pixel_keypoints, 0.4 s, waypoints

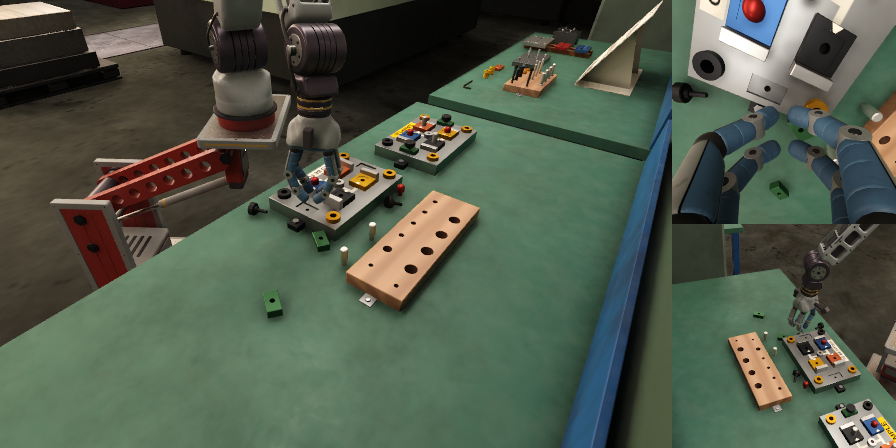R -43 -63 759, -4 86 51, 98 13 -14, 7, tips 19 -12 146, 18 11 146, -18 12 146, -18 -12 146. Base. Camera 503, 2 -79 -61

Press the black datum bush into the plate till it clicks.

R446350558439433562451440549t500500500i500501500m500501500r500499500 B500500500
